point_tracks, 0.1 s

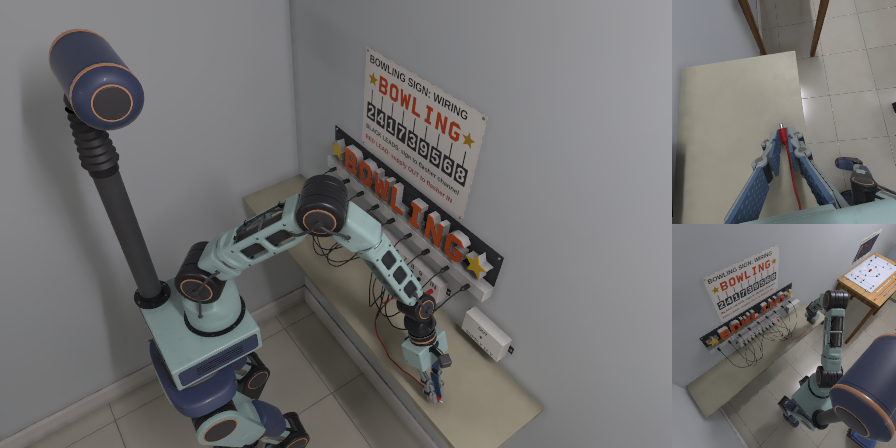R 248 422 1252, 24 86 45, -73 46 -50, 13. Base. Camera 1205, 1 -73 -68
0: (426.2, 355.7, 1.198)
1: (437.8, 387.1, 1.260)
2: (429.6, 395.3, 1.244)
base: (0.000, 0.000, 0.000)

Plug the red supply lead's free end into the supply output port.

0: (427.9, 349.8, 1.184)
1: (439.2, 380.6, 1.248)
2: (435.5, 386.6, 1.236)
